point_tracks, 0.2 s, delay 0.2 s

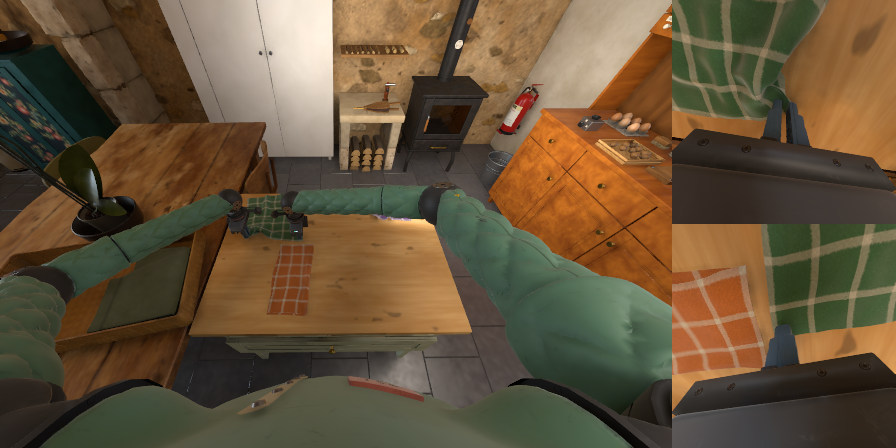R -159 54 1006, 0 63 77, -10 -77 63, 0. L -394 45 1012, 0 63 78, 0 78 -63, 8. Base. Head 0 50. Camera 1608, 0 -64 -77
0: (294.9, 217.4, 0.913)
1: (298.6, 237.2, 0.999)
2: (298.6, 233.5, 1.012)
10: (236.6, 215.2, 0.919)
11: (244.7, 235.8, 1.003)
12: (246.3, 230.6, 1.021)
base: (0.000, 0.000, 0.000)
head: (-0.002, 0.872)

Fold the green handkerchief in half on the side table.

0: (294.9, 207.6, 0.925)
1: (298.6, 233.7, 0.991)
2: (298.6, 219.2, 1.044)
10: (235.3, 207.4, 0.924)
11: (242.0, 234.0, 0.989)
12: (246.6, 218.5, 1.045)
